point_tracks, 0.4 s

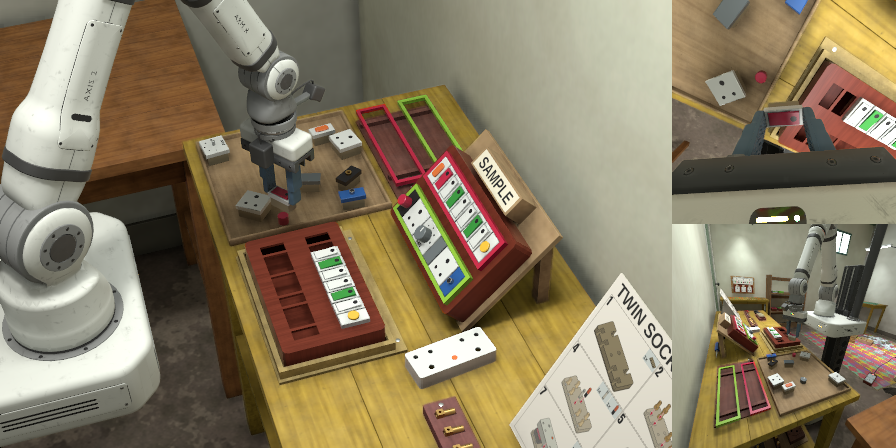R -86 -54 1780, 5 75 66, 77 38 -50, 42. Base. Camera 1225, -6 -76 -65
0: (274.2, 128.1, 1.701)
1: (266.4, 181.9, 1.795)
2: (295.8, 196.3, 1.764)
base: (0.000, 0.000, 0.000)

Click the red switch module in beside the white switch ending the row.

0: (303.8, 147.8, 1.661)
1: (292.7, 210.9, 1.739)
2: (326.3, 208.2, 1.740)
